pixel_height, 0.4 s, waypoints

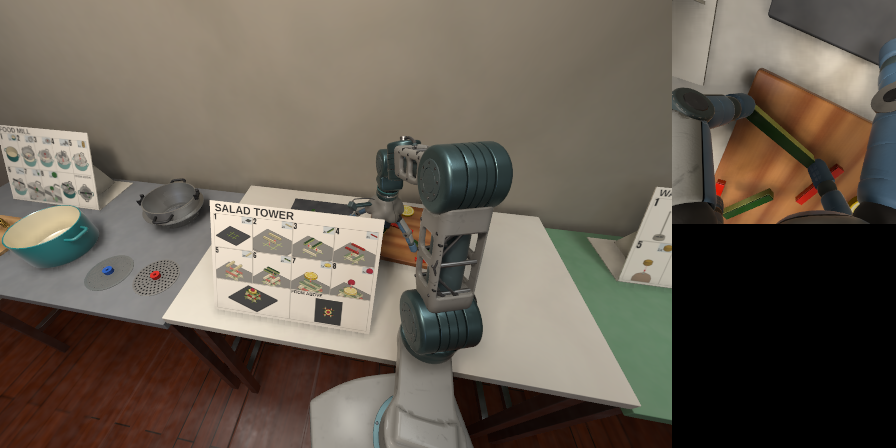R 139 608 562, 0 100 0, 56 0 83, 81, tips 0 -50 157, 113 0 147, 0 50 157, -112 0 147. Base. Camera 670, 0 71 71, 100 0 0

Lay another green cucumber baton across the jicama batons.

R379231071500500500484t500505499i500500500m500493499r504500503 B500500500
